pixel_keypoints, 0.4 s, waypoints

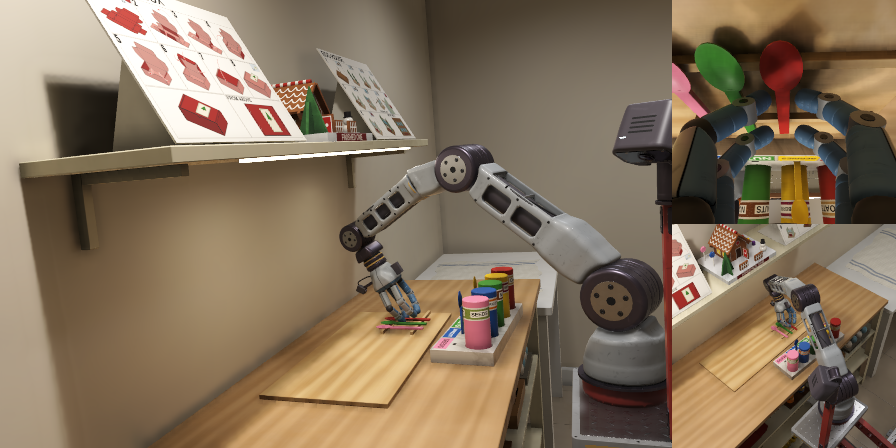R 194 240 1614, 54 84 -10, 37 -13 92, 19, tips 18 -18 147, 18 17 146, -18 17 147, -18 -18 147. Base. Camera 467, -9 -99 -11

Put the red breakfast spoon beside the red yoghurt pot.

R547576500569635502572630498t500505500i500496500m500495500r500505500 B500500500
